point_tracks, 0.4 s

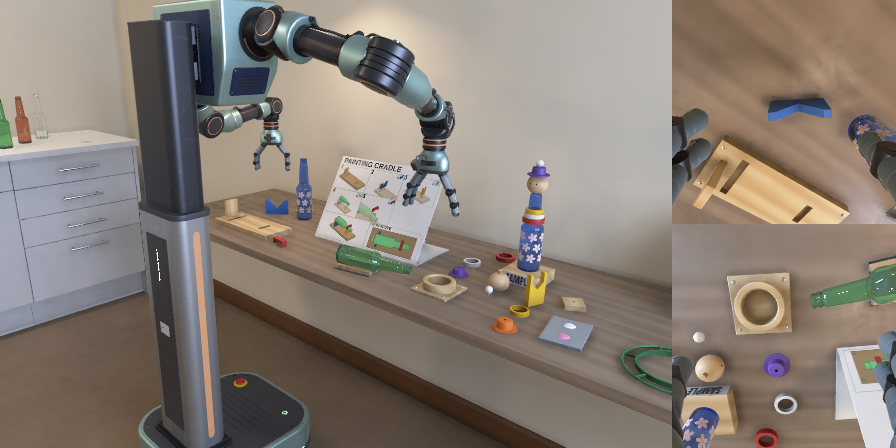R 249 -50 1423, 0 96 30, -72 -21 66, 126, tips 0 -75 146, 12 74 147, -12 74 147. L -252 -227 2140, -1 95 30, 98 6 -19, 105, tips 0 62 145, 12 -60 146, -12 -60 146. Base. Camera 605, 0 -95 -30
0: (432.4, 159.0, 1.388)
1: (453.8, 209.5, 1.375)
2: (407.4, 199.2, 1.472)
3: (0.000, -0.075, 0.146)
4: (0.012, 0.074, 0.147)
5: (-0.012, 0.074, 0.147)
10: (270.4, 135.1, 2.104)
11: (286.6, 166.3, 2.128)
12: (256.2, 164.9, 2.152)
13: (0.000, 0.062, 0.145)
14: (0.012, -0.060, 0.146)
15: (-0.012, -0.060, 0.146)
base: (0.000, 0.000, 0.000)

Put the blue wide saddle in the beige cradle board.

0: (432.4, 159.1, 1.386)
1: (453.9, 209.6, 1.374)
2: (407.5, 199.3, 1.471)
10: (274.1, 152.4, 2.089)
11: (290.4, 183.6, 2.113)
12: (259.8, 182.0, 2.137)
14: (0.012, -0.061, 0.146)
15: (-0.012, -0.061, 0.146)
